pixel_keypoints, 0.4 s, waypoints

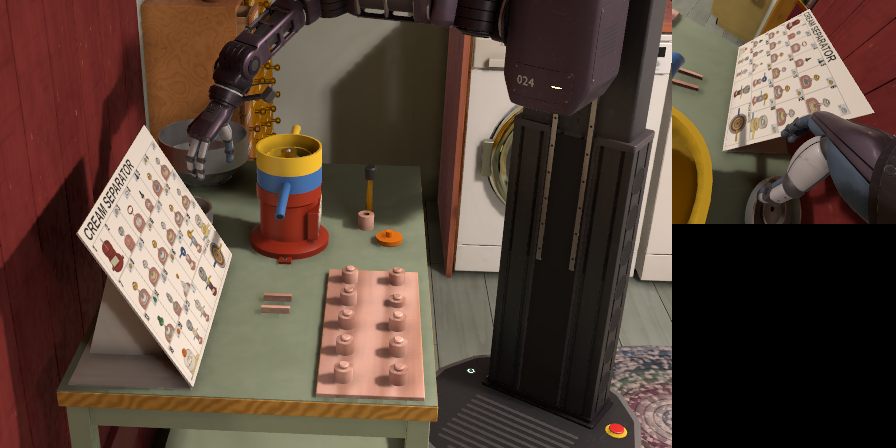R -229 -110 1817, -1 86 50, -61 39 -69, 70, tips 13 -2 104, 20 80 105, 5 81 105, -8 34 55, -18 33 50. Base. Camera 892, 2 -89 -45

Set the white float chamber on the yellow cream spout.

R347359553371438541330449558t500500500i500500500m500500500r500500500l501500499
